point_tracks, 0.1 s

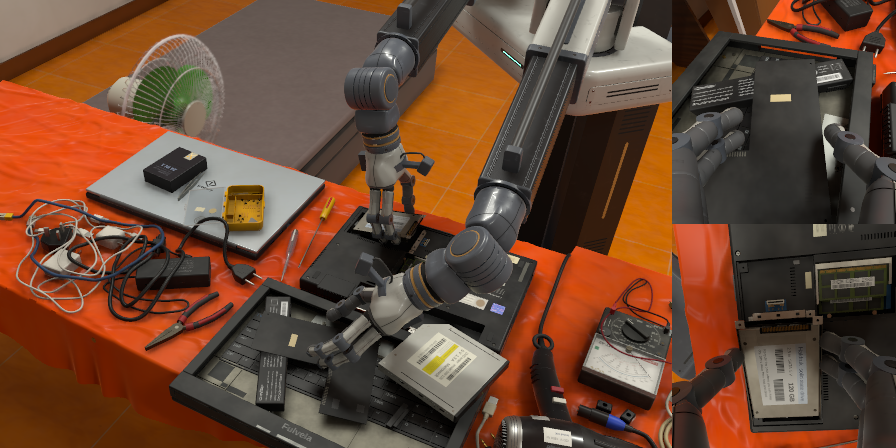R 106 -3 1182, 22 83 52, -47 55 -69, 67, tips 0 -45 145, 12 39 147, -12 39 146. L -9 155 984, -77 45 45, 20 -50 84, 73, tips 0 46 145, 12 -45 147, -12 -45 147. Camera 1497, 2 -79 -61
0: (384.9, 159.4, 1.120)
1: (407.6, 207.5, 1.212)
2: (386.8, 235.8, 1.152)
3: (0.000, -0.045, 0.145)
4: (0.012, 0.039, 0.147)
5: (-0.012, 0.039, 0.146)
10: (397.3, 298.5, 0.930)
11: (334.8, 312.2, 1.023)
12: (321.2, 354.3, 0.945)
13: (0.000, 0.046, 0.145)
14: (0.012, -0.045, 0.147)
15: (-0.012, -0.045, 0.147)

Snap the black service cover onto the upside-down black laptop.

0: (384.1, 160.8, 1.123)
1: (405.1, 211.1, 1.210)
2: (387.9, 234.4, 1.160)
3: (0.000, -0.015, 0.140)
4: (0.012, 0.016, 0.142)
5: (-0.012, 0.016, 0.142)
10: (396.7, 302.3, 0.935)
11: (334.6, 315.6, 1.028)
12: (321.0, 357.9, 0.949)
13: (0.000, 0.045, 0.145)
14: (0.012, -0.044, 0.147)
